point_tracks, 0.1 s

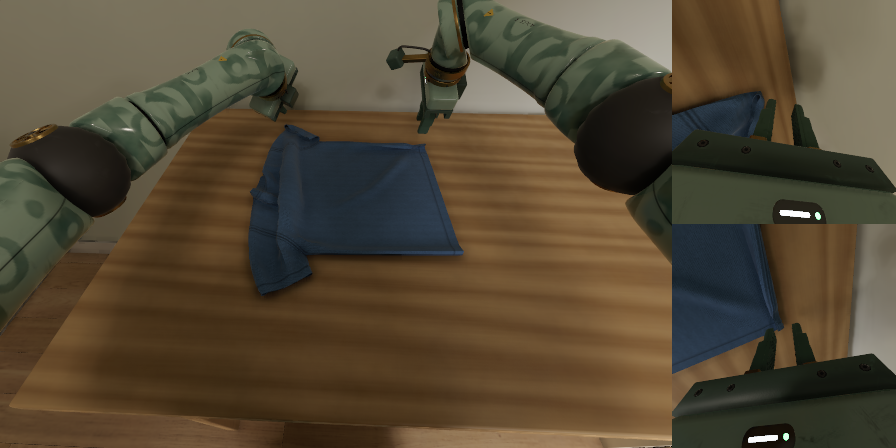R 186 -218 599, 1 35 94, 4 -94 35, 24. L -118 -281 648, 4 -14 99, 45 -88 -14, 24. Base. Head 3 50. Camera 1200, 0 -64 -77
0: (441.3, 73.0, 0.486)
1: (422.8, 129.2, 0.591)
2: (421.4, 112.6, 0.607)
10: (269.7, 82.9, 0.530)
11: (287.7, 92.3, 0.645)
12: (279.6, 110.1, 0.651)
base: (0.000, 0.000, 0.000)
head: (0.051, 0.872)

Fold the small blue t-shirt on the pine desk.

0: (445.1, 73.5, 0.467)
1: (425.8, 134.5, 0.568)
2: (423.8, 114.7, 0.588)
10: (264.4, 77.8, 0.510)
11: (282.6, 89.3, 0.628)
12: (274.8, 112.6, 0.632)
head: (0.048, 0.870)
